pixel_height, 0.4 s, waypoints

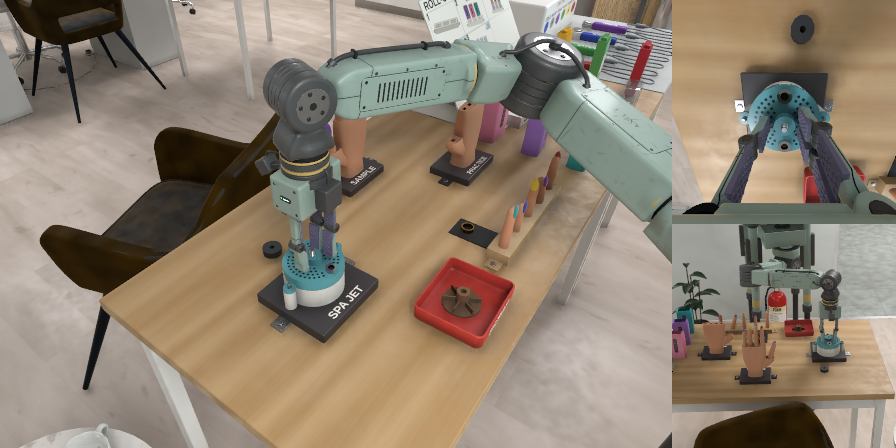R -47 489 530, 0 100 0, 61 0 79, 36. Base. Camera 579, -2 64 77, 100 3 0

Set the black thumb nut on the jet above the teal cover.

R306229127504498509500
